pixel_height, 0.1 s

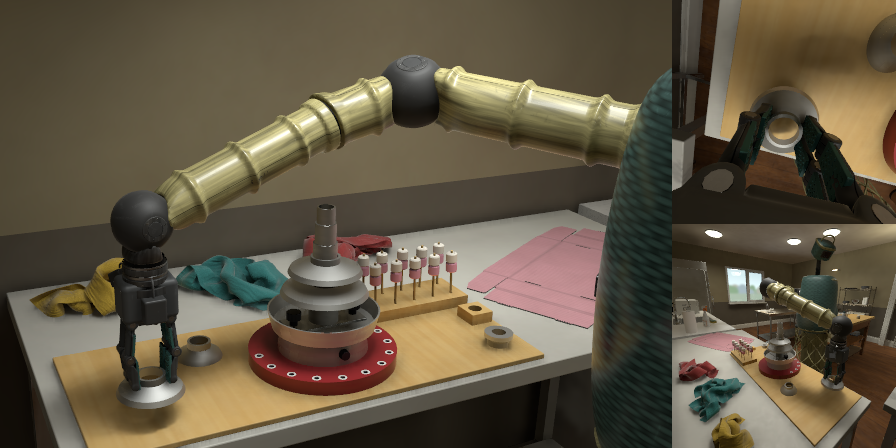R -257 626 1127, 0 100 0, 89 0 47, 42. Base. Camera 715, 1 33 94, 100 -3 0

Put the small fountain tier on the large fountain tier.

R171338129500500499494 B500500500
